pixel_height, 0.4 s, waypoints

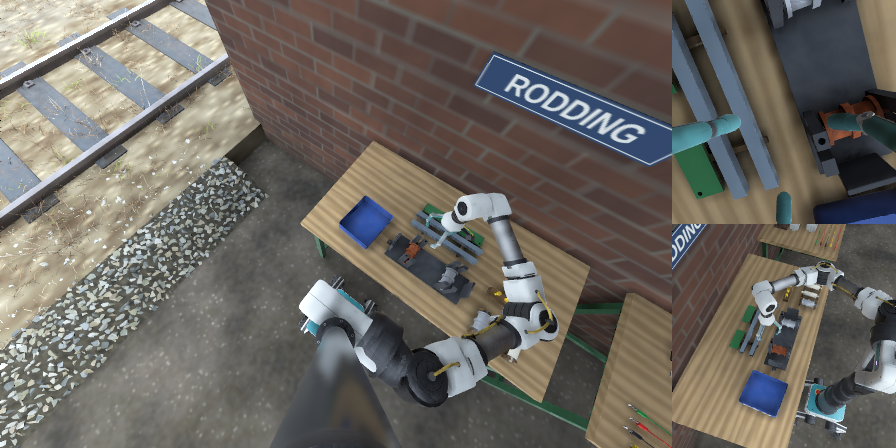R 445 955 319, 1 100 0, -100 1 -5, 94, tips 0 -53 199, 47 26 200, -46 27 200. Base. Camera 1119, 0 93 36, 100 1 0

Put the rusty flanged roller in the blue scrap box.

R416243160500558501501t500500500i500500500m500500500 B500500500
